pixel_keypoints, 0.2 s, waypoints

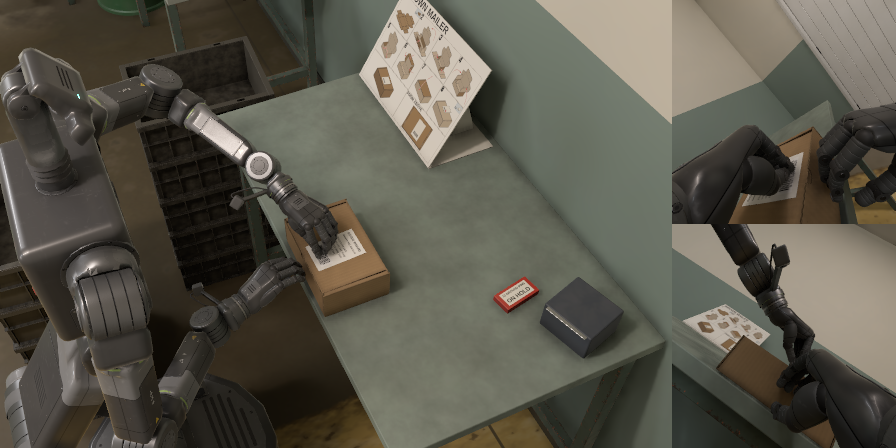R -101 112 1733, 68 -7 73, 39 -81 -44, 21, tips 15 29 124, 21 64 125, 4 65 125, -13 65 122, -27 68 109. L -39 60 1703, 38 83 41, -57 -14 81, 0, tips 12 -48 122, 21 -50 126, 3 -53 126, -13 -51 122, -28 -59 109. Base. Camera 1415, -3 -65 -76

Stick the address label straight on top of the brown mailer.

R414583500451586501459561499t500500500i500500500m500500500r500499500l500500500 L455475500474542500479544500t504495498i499507498m501504498r500500500l500501500 B500500500
